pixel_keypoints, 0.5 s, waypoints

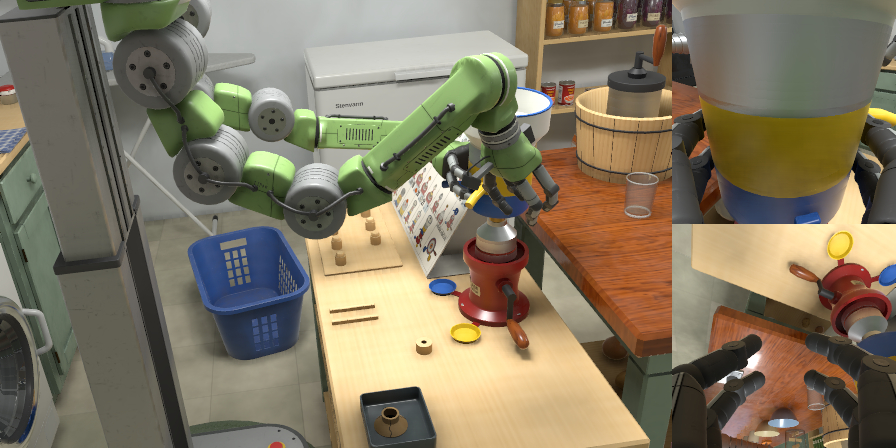R 312 -29 1121, 41 68 60, -54 -35 76, 36, tips 18 -26 147, 18 26 147, -18 26 146, -18 -26 146. L 312 -89 1343, 60 42 -68, -80 33 -51, 113, tips 18 65 148, 18 -64 148, -18 -64 147, -18 64 148. Base. Camera 856, -7 -89 -46

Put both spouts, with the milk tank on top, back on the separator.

R669391500700479502676465499t500500500i500500500m500499500r500500500 L612435518635481522674454516t500458500i500562494m500562494r500437494 B500500500
